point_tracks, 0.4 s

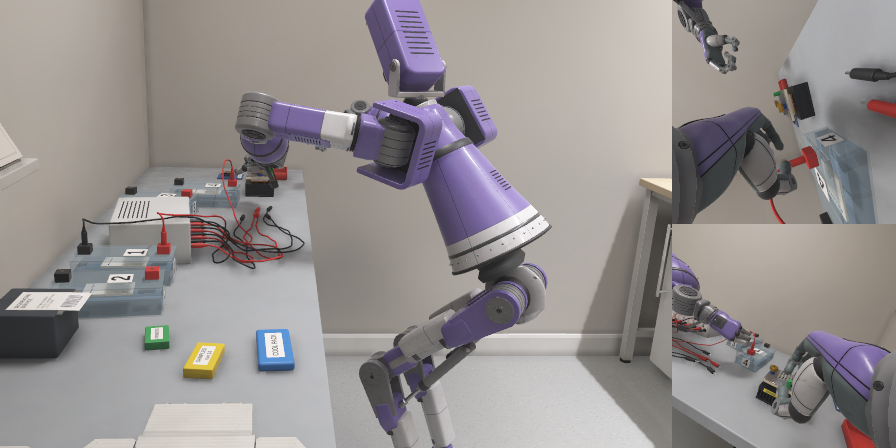R -81 -250 2227, -41 89 -18, -85 -45 -29, 10, tips 17 29 107, 18 65 108, 7 44 74, -10 40 66. L -290 -160 2036, -86 23 45, -39 26 -88, 10, tips 18 -29 106, 17 -65 108, 6 -44 70, -10 -41 63. Base. Camera 518, 4 -96 -27
0: (325.5, 115.2, 2.248)
1: (314.2, 149.0, 2.231)
2: (306.4, 144.6, 2.223)
3: (0.017, 0.029, 0.107)
4: (0.018, 0.065, 0.108)
5: (0.007, 0.044, 0.074)
6: (-0.010, 0.040, 0.066)
10: (271.3, 158.6, 1.982)
11: (235.9, 170.6, 2.022)
12: (241.1, 168.7, 2.049)
13: (0.018, -0.029, 0.106)
14: (0.017, -0.065, 0.108)
15: (0.006, -0.044, 0.070)
16: (-0.010, -0.041, 0.063)
base: (0.000, 0.000, 0.000)

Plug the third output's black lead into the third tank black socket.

0: (325.3, 115.5, 2.249)
1: (314.0, 149.2, 2.232)
2: (306.2, 144.9, 2.223)
4: (0.018, 0.064, 0.108)
10: (275.1, 151.8, 1.976)
11: (242.1, 172.3, 2.010)
12: (245.5, 168.7, 2.037)
13: (0.017, -0.029, 0.106)
14: (0.017, -0.066, 0.108)
15: (0.006, -0.043, 0.074)
16: (-0.010, -0.041, 0.065)
